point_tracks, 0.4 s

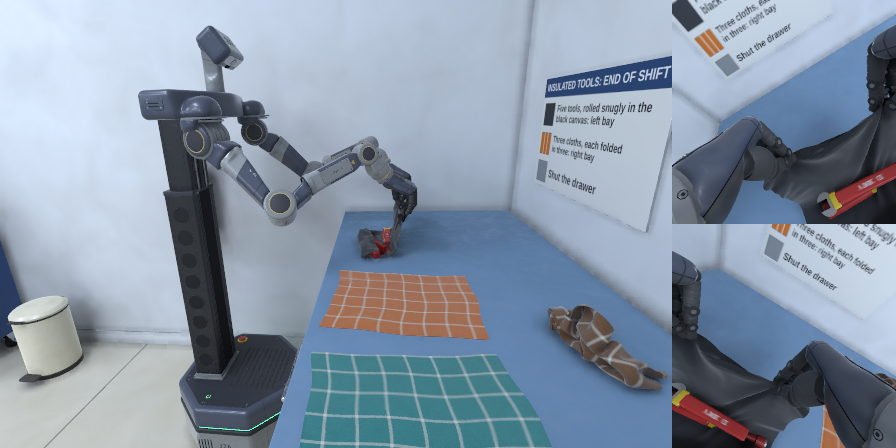R 227 -46 1173, 14 88 46, 99 -9 -11, 0, tips 15 40 125, 22 50 126, 4 49 125, -13 47 121, -28 49 110. L 246 -96 1334, 8 99 10, -98 6 17, 0, tips 14 -45 124, 24 -46 124, 2 -49 126, -13 -47 122, -27 -49 109. Base. Camera 1282, -4 -95 -30
0: (402.1, 174.8, 1.117)
1: (400.8, 209.2, 1.174)
2: (406.9, 208.6, 1.172)
3: (0.015, 0.040, 0.125)
4: (0.022, 0.050, 0.126)
5: (0.004, 0.049, 0.125)
6: (-0.013, 0.047, 0.121)
7: (-0.028, 0.049, 0.110)
10: (398.6, 165.1, 1.321)
11: (398.0, 197.5, 1.336)
12: (403.4, 197.1, 1.332)
13: (0.014, -0.045, 0.124)
14: (0.024, -0.046, 0.124)
15: (0.002, -0.049, 0.126)
16: (-0.013, -0.047, 0.122)
17: (-0.027, -0.049, 0.109)
base: (0.000, 0.000, 0.000)

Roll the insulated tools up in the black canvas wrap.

0: (395.3, 171.5, 1.117)
1: (393.2, 206.1, 1.174)
2: (399.3, 205.7, 1.172)
3: (0.017, 0.064, 0.115)
4: (0.020, 0.038, 0.121)
5: (0.004, 0.043, 0.122)
10: (392.4, 162.2, 1.321)
11: (391.1, 194.6, 1.335)
12: (396.6, 194.3, 1.331)
13: (0.017, -0.065, 0.116)
14: (0.020, -0.037, 0.120)
15: (0.004, -0.041, 0.122)
